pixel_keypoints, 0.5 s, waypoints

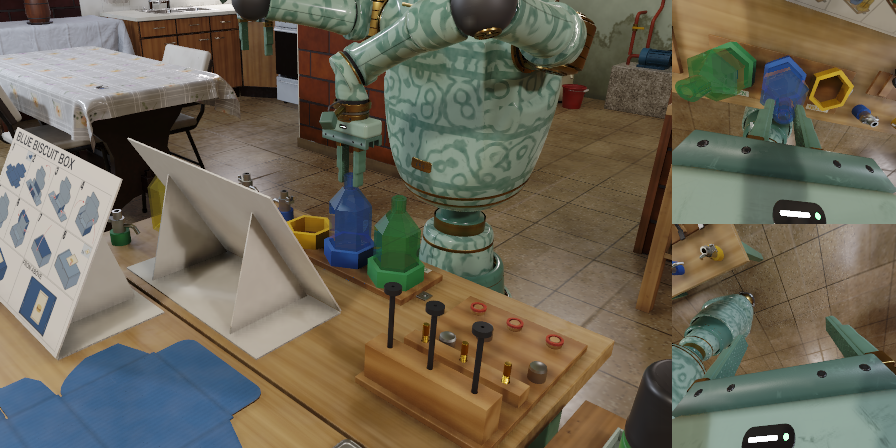R -216 -479 1631, 0 91 42, -63 -33 71, 110. L 29 -90 1164, -1 91 42, -71 -30 63, 28. Base. Camera 590, 1 -91 -42

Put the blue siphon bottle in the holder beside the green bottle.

R418167500 L515348504510436496518439512 B500500500
